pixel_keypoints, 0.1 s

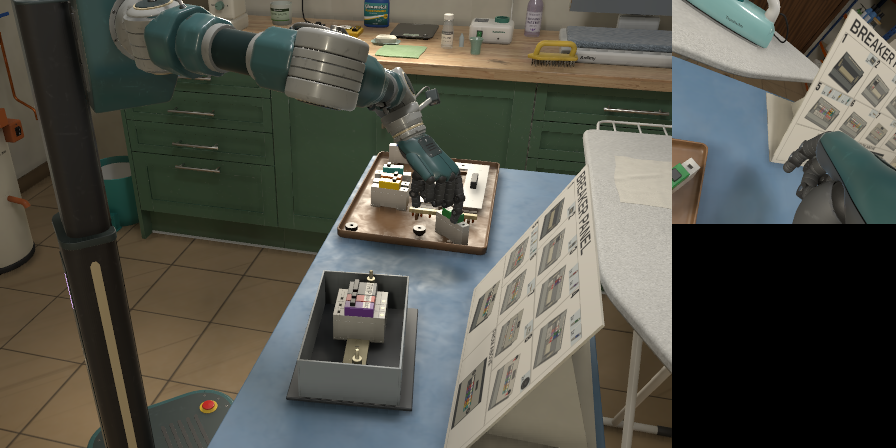R 179 -28 1230, -1 88 48, 72 34 -61, 46, tips 15 5 124, 15 88 125, 7 44 74, -10 40 66, -21 39 60. Base. Camera 695, -1 -88 -48

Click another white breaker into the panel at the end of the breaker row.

R616367538598449537622466537t499500500m500500499r500500499l500500500 B500500500
